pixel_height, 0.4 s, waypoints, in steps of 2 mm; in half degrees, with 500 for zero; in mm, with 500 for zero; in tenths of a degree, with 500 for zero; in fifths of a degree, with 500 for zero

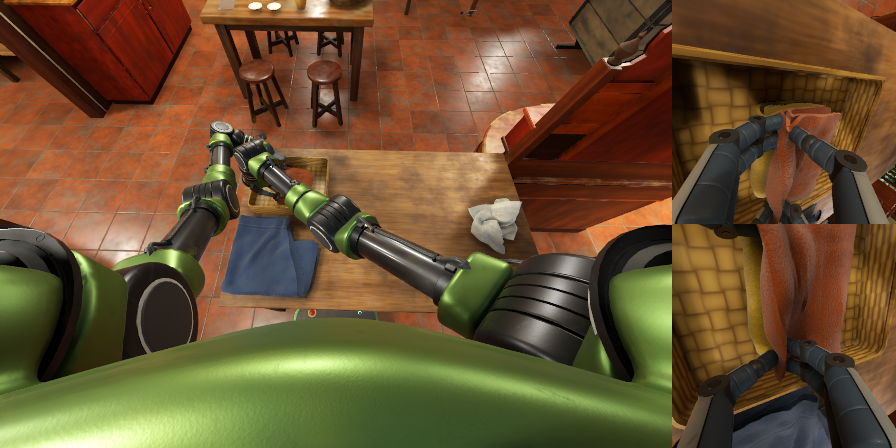R -226 743 453, 37 93 3, 93 -37 -5, 3, tips 0 -14 143, 12 7 147, -12 6 145. L -222 744 581, 47 88 -1, 88 -47 -3, 4, tips 0 12 144, 12 -9 145, -12 -10 145. Base. Head 0 66. Camera 1610, 0 91 41, 100 0 0

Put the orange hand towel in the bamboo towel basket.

R274195434500500501527t500485503i500520500m500521501 L279167434499500500525t500516502i500482502m500483502 B500500500 E501500
